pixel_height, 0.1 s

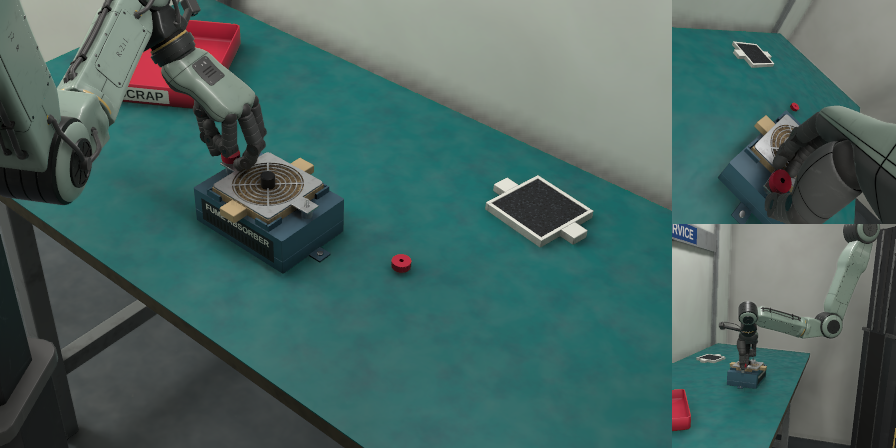R -150 893 1265, 1 100 0, 86 0 -51, 30, tips 20 32 148, 31 81 150, 8 81 150, -13 49 80. Base. Camera 992, 1 63 78, 100 -1 0

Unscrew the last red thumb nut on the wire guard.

R229150100500500500499t500500500i500498499m500499500r500500499 B500500500
